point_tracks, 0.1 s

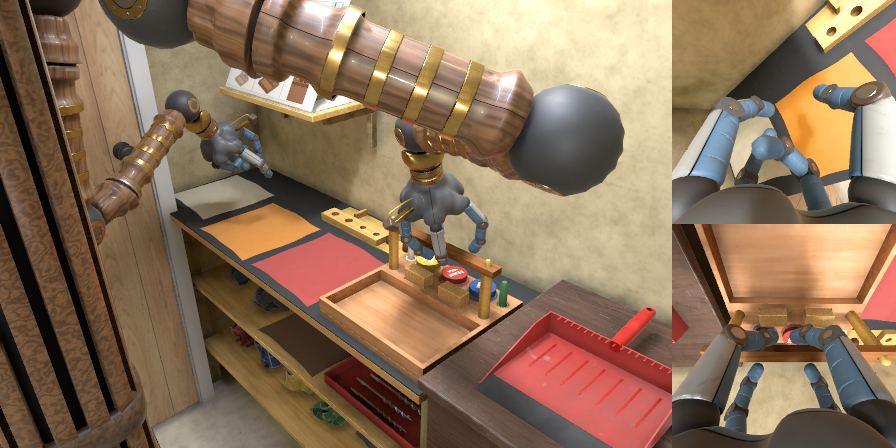R 213 52 1122, 25 77 59, 6 -62 78, 67, tips 0 -24 179, 25 0 179, 0 62 179, -62 0 179. L -238 -159 1564, 48 44 76, 74 27 -62, 77, tips 0 67 179, 32 0 179, 0 -30 179, 26 0 114. Base. Camera 1531, -5 -89 -46
0: (431.6, 201.8, 1.052)
1: (442.2, 263.4, 1.088)
2: (438.7, 235.1, 1.156)
3: (0.000, -0.024, 0.179)
4: (0.025, 0.000, 0.179)
5: (0.000, 0.062, 0.179)
6: (-0.062, 0.000, 0.179)
10: (223.5, 143.0, 1.473)
11: (261.6, 170.2, 1.534)
12: (239.5, 163.1, 1.594)
13: (0.000, 0.067, 0.179)
14: (0.032, 0.000, 0.179)
15: (0.000, -0.030, 0.179)
16: (0.026, 0.000, 0.114)
base: (0.000, 0.000, 0.000)

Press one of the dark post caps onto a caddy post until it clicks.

0: (431.8, 198.2, 1.048)
1: (442.5, 260.2, 1.085)
2: (438.9, 231.8, 1.153)
6: (-0.063, 0.000, 0.179)
10: (223.5, 142.9, 1.473)
11: (261.6, 170.2, 1.534)
12: (239.4, 163.1, 1.594)
